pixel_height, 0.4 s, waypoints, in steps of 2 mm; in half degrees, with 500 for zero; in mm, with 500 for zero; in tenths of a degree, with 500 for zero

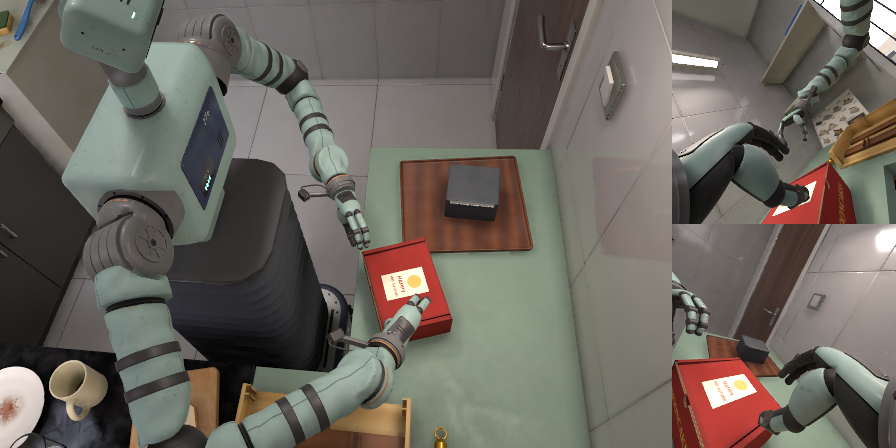R 22 901 370, 6 86 51, 75 -38 55, 46, tips 12 10 104, 18 69 105, 4 69 105. L -67 929 545, 19 64 -74, -37 75 55, 45, tips 12 -11 105, 17 -68 105, 4 -68 105. Base. Camera 1873, -10 84 54, 99 12 0

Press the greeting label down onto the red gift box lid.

done
